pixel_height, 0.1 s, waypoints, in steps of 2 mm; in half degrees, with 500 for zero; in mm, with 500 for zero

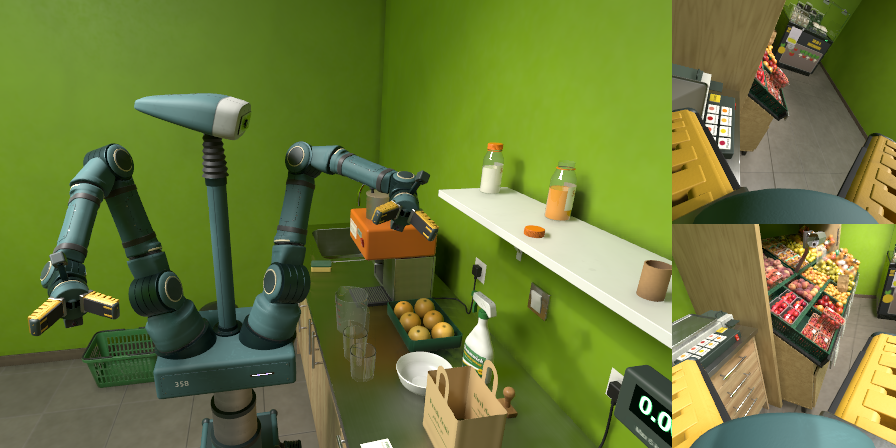R -475 445 711, 59 7 -81, -80 -8 -59, 87. L 156 327 912, -11 21 -97, -96 -29 5, 87. Camera 1808, 0 33 94, 100 -1 0

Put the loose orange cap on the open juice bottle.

R077319682 L417229736504482497472
